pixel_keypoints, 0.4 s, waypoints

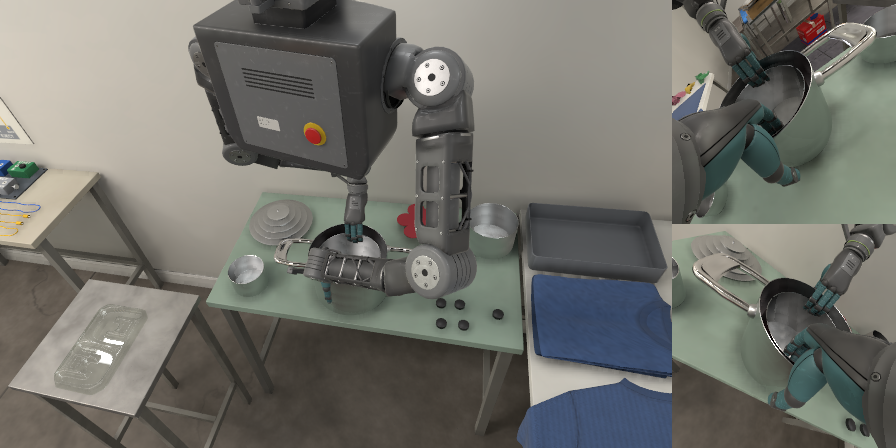R -8 190 1274, 7 79 61, 29 -60 74, 56, tips 15 11 124, 21 82 126, 4 82 125, -12 82 121. L 61 20 1440, 14 62 77, 18 -78 60, 56, tips 15 -11 125, 21 -82 125, 4 -83 125, -13 -83 121. Base. Camera 1171, -11 -70 -71

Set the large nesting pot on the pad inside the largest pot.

R494548505493607506500583501t500500500i499490499m500498501r499497500 L512475495518498494516521498t500500500i499506500m500502500r500510499 B500500500
